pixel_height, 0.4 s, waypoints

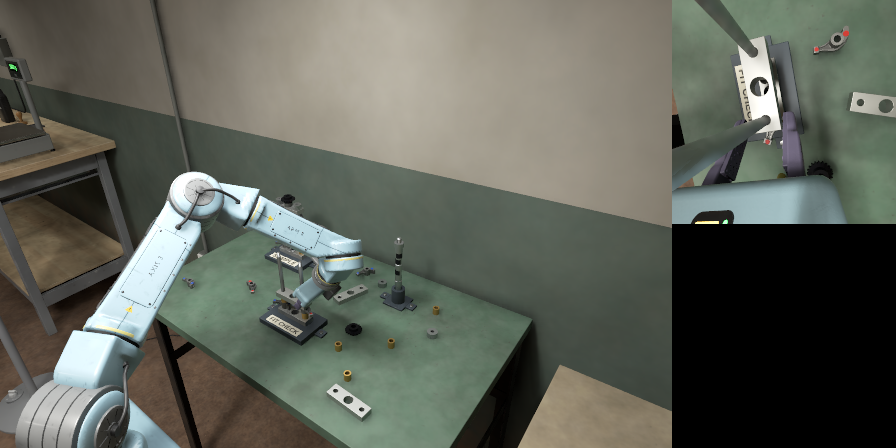R -95 678 904, -44 82 37, 63 -1 77, 40. Base. Camera 767, -2 47 88, 100 5 0

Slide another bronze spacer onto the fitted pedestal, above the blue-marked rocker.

R334293115500510500500 B500500500
